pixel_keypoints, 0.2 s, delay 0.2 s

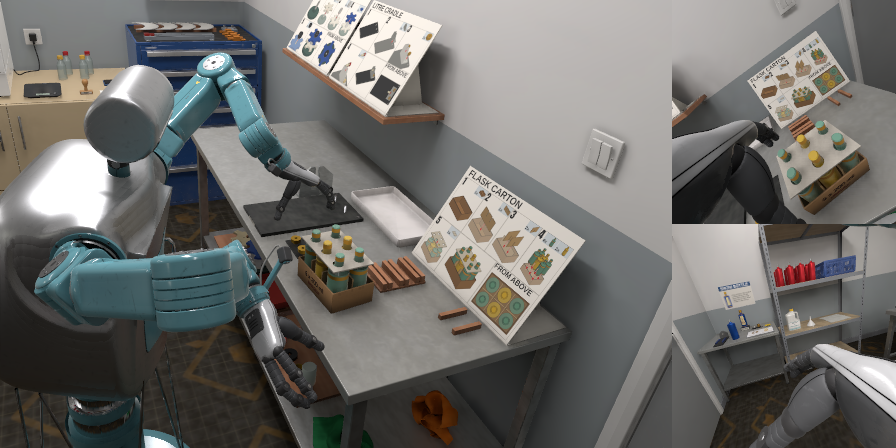R -37 234 902, 73 63 26, -11 48 -87, 96, tips 15 -12 123, 21 106 124, 4 106 125. L -74 -26 1361, 0 92 39, -87 19 -46, 96, tips 15 25 116, 21 -119 116, 4 -119 118. Base. Camera 872, 8 -87 -49

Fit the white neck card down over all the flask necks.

done
